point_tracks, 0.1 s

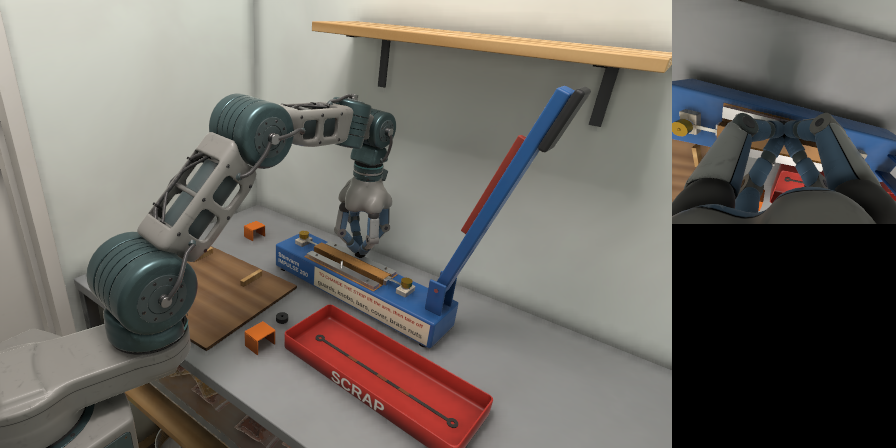R 54 46 1010, -6 90 44, 34 43 -83, 6, tips 0 -12 155, 12 0 155, 0 13 155, -13 0 155. Base. Camera 587, 6 -90 -44
0: (364.8, 193.5, 0.957)
1: (357.6, 241.5, 1.021)
2: (362.3, 247.1, 0.999)
3: (0.000, -0.012, 0.155)
4: (0.012, 0.000, 0.155)
5: (0.000, 0.013, 0.155)
6: (-0.013, 0.000, 0.155)
base: (0.000, 0.000, 0.000)

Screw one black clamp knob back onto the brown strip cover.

0: (364.6, 194.4, 0.958)
1: (360.2, 243.0, 1.020)
2: (359.4, 247.3, 1.002)
3: (0.000, 0.002, 0.146)
4: (-0.011, 0.000, 0.140)
5: (0.000, -0.010, 0.140)
6: (0.010, 0.000, 0.140)
